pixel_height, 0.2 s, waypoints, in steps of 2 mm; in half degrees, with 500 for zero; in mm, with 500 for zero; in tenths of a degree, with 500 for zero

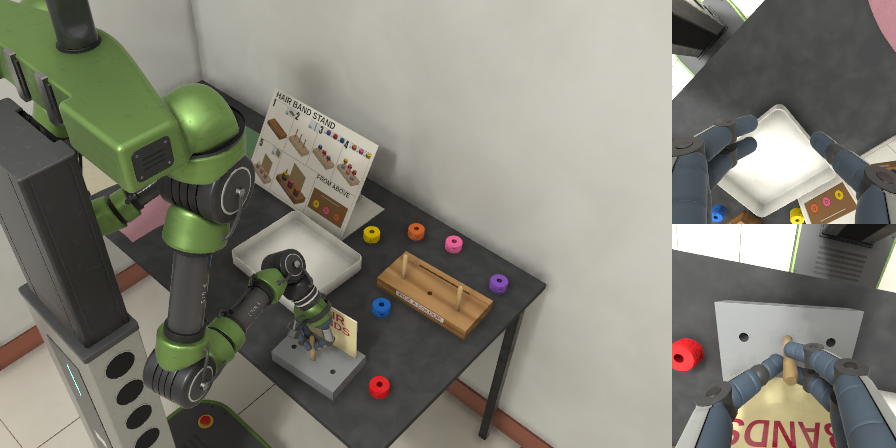R -56 1334 1002, 0 100 0, -88 0 48, 0, tips 0 -8 144, 12 9 146, -12 6 146. L -317 1221 1367, 0 100 0, -1 0 100, 50, tips 0 34 145, 12 -33 146, -12 -33 146. Base. Camera 2214, 0 69 73, 100 0 0

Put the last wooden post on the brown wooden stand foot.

R313343440500500500501t500506498i500494497m500496498 L215203497500500500499t500500500i500500500m500500500 B500500500
